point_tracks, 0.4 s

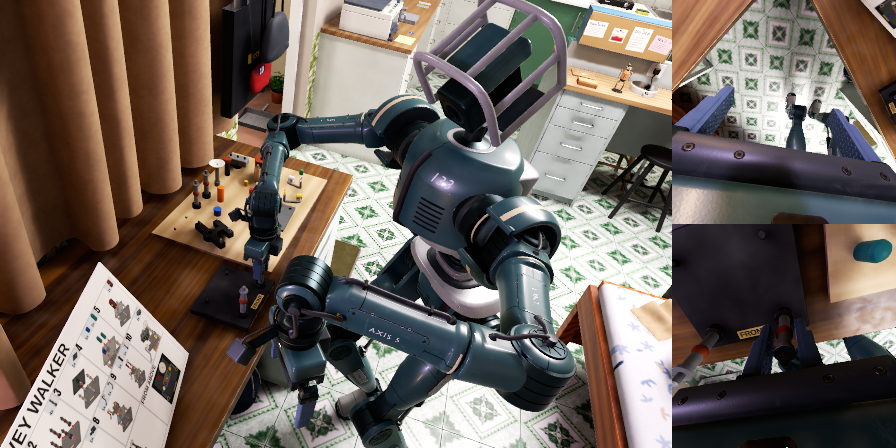R -186 116 1198, -14 77 62, 30 -56 77, 25. L -69 238 720, -15 77 62, -37 -62 69, 110. Base. Camera 930, 15 -77 -62
0: (262.4, 232.8, 1.124)
1: (256.1, 275.4, 1.180)
2: (263.7, 263.8, 1.215)
10: (296.6, 331.4, 0.646)
11: (276.4, 347.4, 0.765)
12: (302.6, 421.8, 0.675)
base: (0.000, 0.000, 0.000)

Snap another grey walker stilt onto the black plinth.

0: (263.5, 216.5, 1.096)
1: (257.0, 261.0, 1.153)
2: (264.8, 249.5, 1.188)
